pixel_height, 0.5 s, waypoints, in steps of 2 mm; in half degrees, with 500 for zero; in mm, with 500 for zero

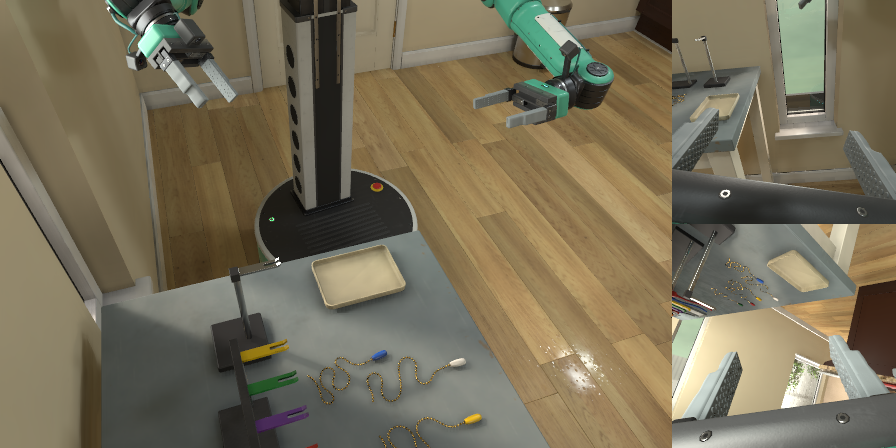R -190 435 708, 62 57 -54, 35 41 84, 77. L 310 546 836, -95 9 -31, -28 27 92, 110. Camera 1539, 0 72 70, 100 0 0

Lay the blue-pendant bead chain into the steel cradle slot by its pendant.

R244103567500495542491 L495111497500500500500
